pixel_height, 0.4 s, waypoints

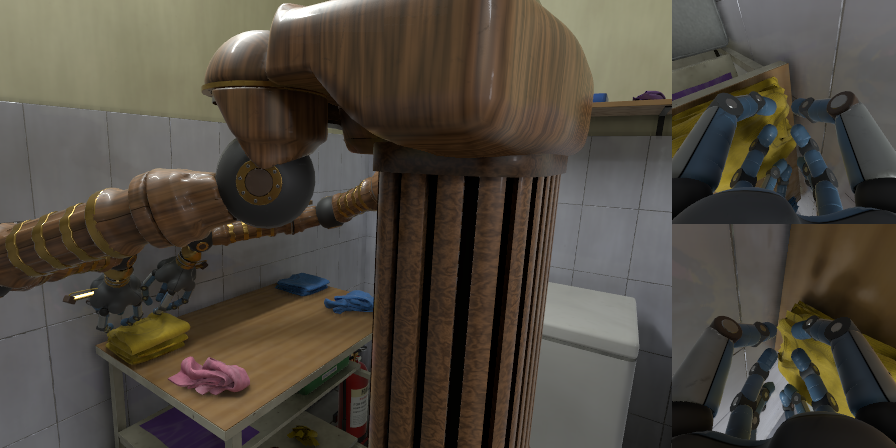R -556 484 1199, -56 81 18, 23 37 -90, 35, tips 0 -27 179, 27 0 179, 1 28 179, -27 0 179. L -633 486 1084, -35 81 47, -93 -36 -8, 34, tips 0 27 179, 27 0 179, 0 -27 179, -27 0 179. Base. Camera 592, 0 17 98, 100 -3 0

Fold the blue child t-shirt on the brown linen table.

R175294139489512499499t500500500i501500499m500500500r499500500 L110314139503488491500t500500500i500500500m500500500r500500500 B500500500
